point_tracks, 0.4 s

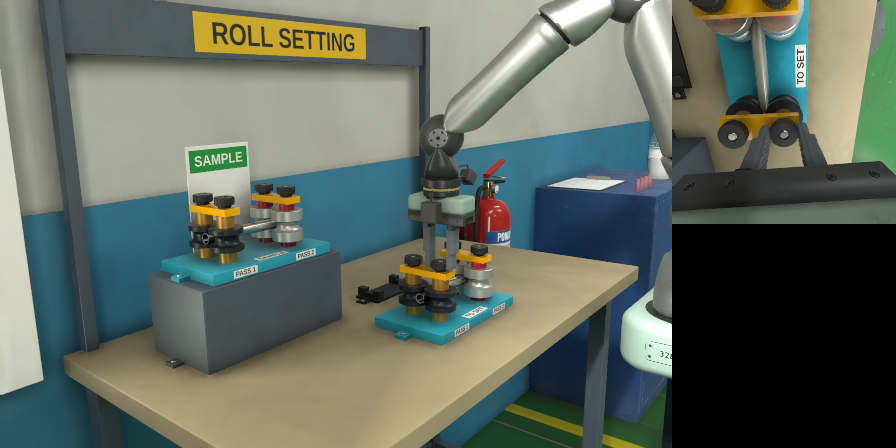R 190 67 1085, 3 98 20, 77 11 -63, 32. Base. Camera 1272, -3 -98 -20
0: (440.1, 194.4, 1.060)
1: (427.3, 257.8, 1.101)
2: (452.6, 262.0, 1.068)
base: (0.000, 0.000, 0.000)

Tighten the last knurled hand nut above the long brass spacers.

0: (440.2, 194.4, 1.060)
1: (424.1, 257.0, 1.107)
2: (456.2, 262.7, 1.063)
